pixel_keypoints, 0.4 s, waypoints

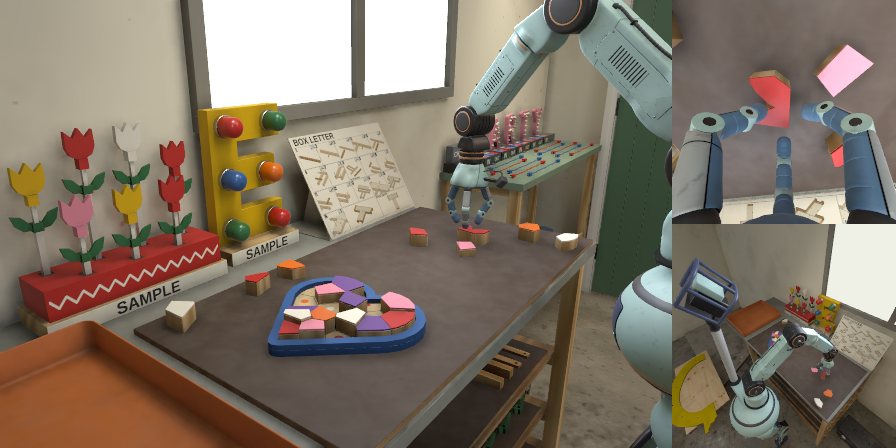R 335 -10 1343, 1 95 30, -98 6 -18, 43, tips 0 -29 146, 25 15 146, -25 15 147. Base. Camera 481, -2 -95 -31

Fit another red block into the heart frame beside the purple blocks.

R633426505642492505617496504t500499500i500500500m500500500 B500500500
